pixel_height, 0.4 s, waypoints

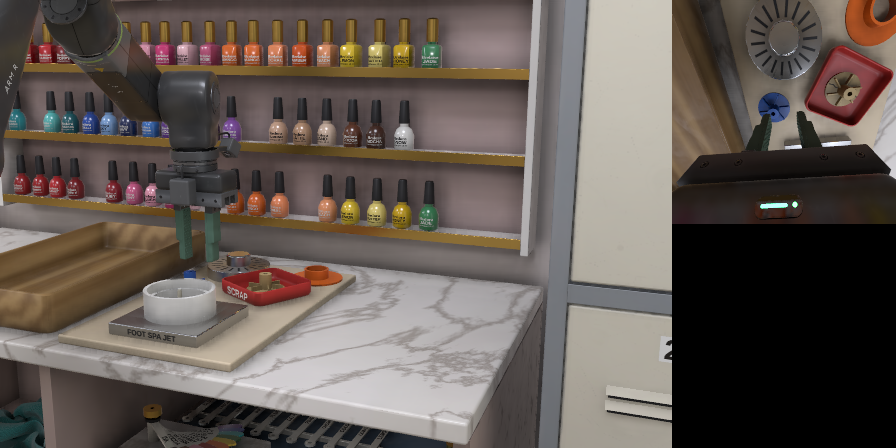R -201 296 1150, 1 100 0, 92 -1 -39, 35. Base. Camera 367, 0 22 98, 100 0 0

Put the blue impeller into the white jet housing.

R187254066500499501500 B500500500
